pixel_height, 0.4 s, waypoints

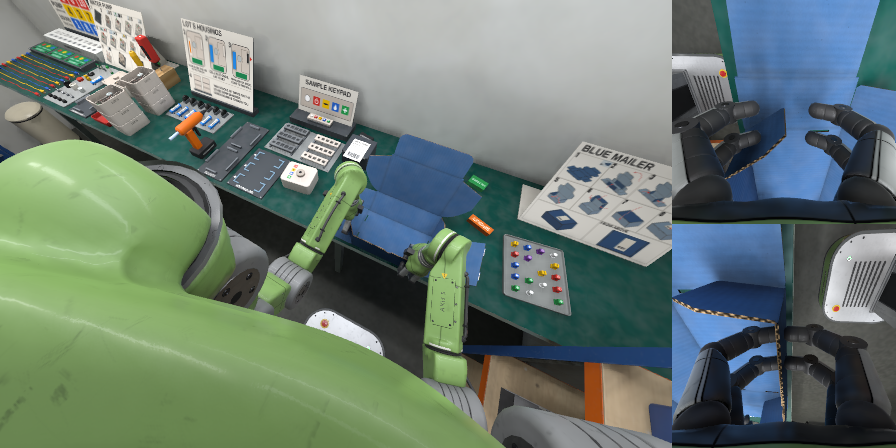R 236 720 230, -8 98 16, -46 11 -88, 0, tips 19 -7 129, 18 7 129, -18 7 129, -18 -8 130. L 44 719 399, 3 100 6, 47 -6 88, 48, tips 18 32 130, 18 -32 131, -18 -33 130, -18 33 131. Base. Camera 764, 0 88 47, 100 0 0

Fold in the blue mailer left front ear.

R405265035500499500500t500515489i500476482m500477483r500525481 L365223044499500500501t500500500i500500500m500502500r500500500 B500500500
